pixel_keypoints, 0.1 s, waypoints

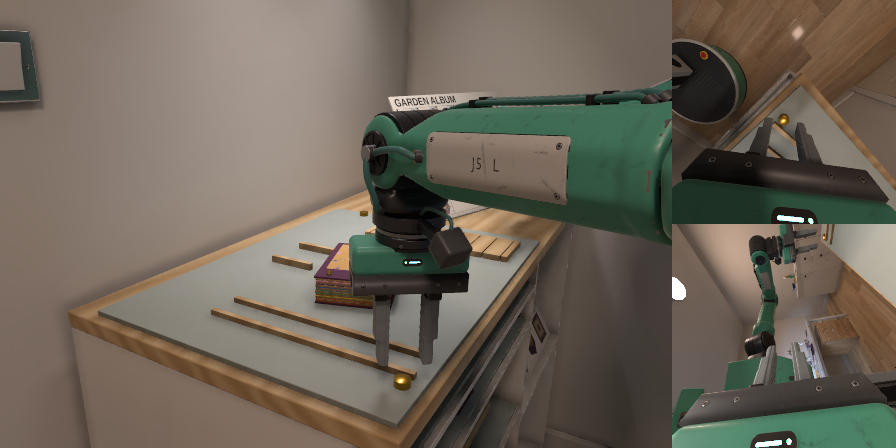R 314 -125 866, -4 29 -96, 0 96 29, 22. L 70 131 546, 0 96 29, -100 2 -6, 34. Base. Camera 335, 0 -96 -29

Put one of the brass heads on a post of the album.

R669370500690366500688403500 L569535505540699503591696503 B500500500
